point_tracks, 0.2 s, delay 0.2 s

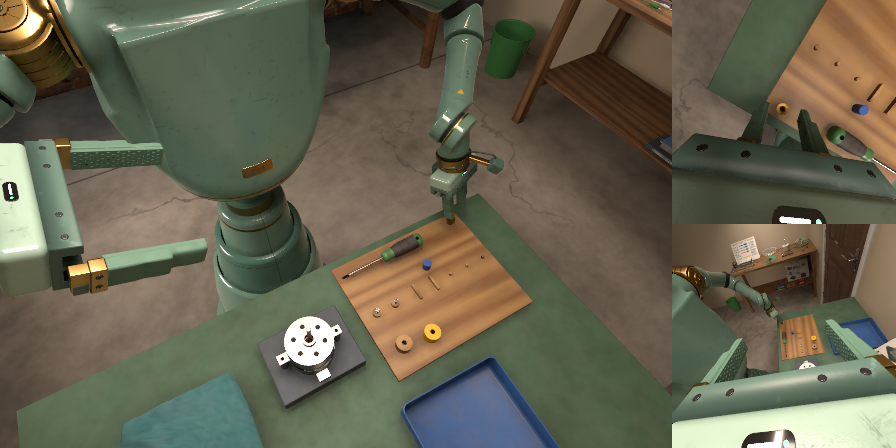R -147 -21 363, 79 -14 60, 49 73 -47, 110. L 271 -39 945, 22 70 67, -66 62 -43, 40. Base. Camera 820, 0 -57 -82
0: (-10.1, 217.4, 0.291)
1: (145.8, 150.3, 0.394)
2: (191.4, 255.8, 0.332)
10: (452.7, 163.7, 0.864)
11: (447.0, 214.1, 0.932)
12: (461.4, 198.1, 0.958)
base: (0.000, 0.000, 0.000)

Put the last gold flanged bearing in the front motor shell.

0: (-10.2, 217.5, 0.291)
1: (145.7, 150.4, 0.394)
2: (191.3, 255.8, 0.332)
10: (450.8, 170.8, 0.880)
11: (445.3, 219.8, 0.948)
12: (459.5, 204.0, 0.974)
